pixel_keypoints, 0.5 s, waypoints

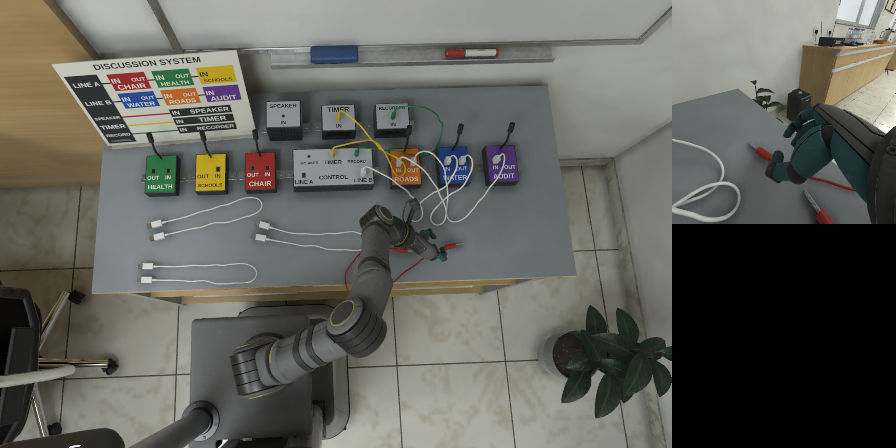R 266 48 1234, 58 -15 80, 51 83 -21, 14, tips 14 21 90, 14 58 91, 5 37 63. Base. Camera 1280, 2 -23 -97

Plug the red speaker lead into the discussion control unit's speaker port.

R587534521602522525607544523t500500500i500500500m500500499 B500500500
